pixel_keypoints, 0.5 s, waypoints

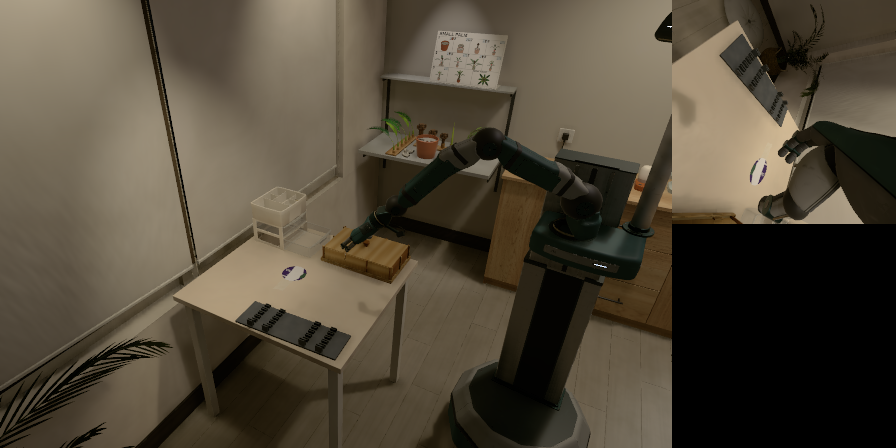R 69 73 1688, -24 37 90, -84 39 -39, 57, tips 15 11 124, 24 83 125, 7 83 125. Base. Camera 1151, 0 -86 -51

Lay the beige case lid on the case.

done
